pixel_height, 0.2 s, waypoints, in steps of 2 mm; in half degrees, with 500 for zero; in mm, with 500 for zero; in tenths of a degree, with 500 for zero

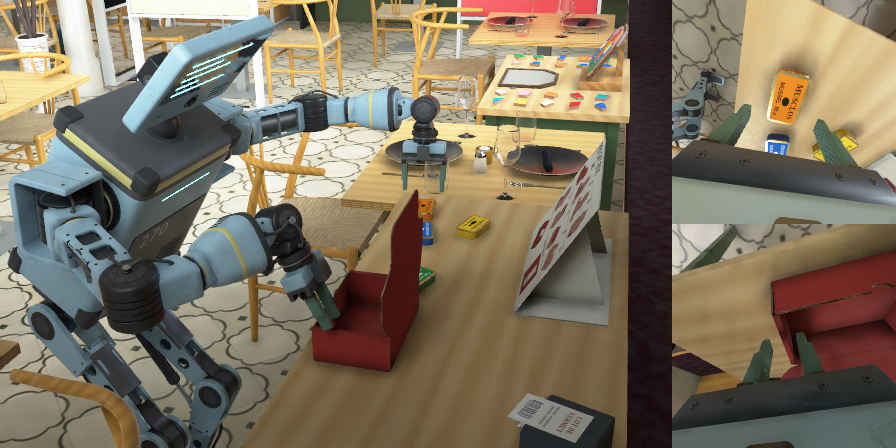R -43 811 1344, 42 89 -15, 31 1 95, 34. L 204 834 2047, -4 98 -17, 98 0 -20, 88. Base. Camera 1692, -2 42 91, 100 4 0

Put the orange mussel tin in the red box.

R328317441501500500500 L423190423500500500500 B500500500
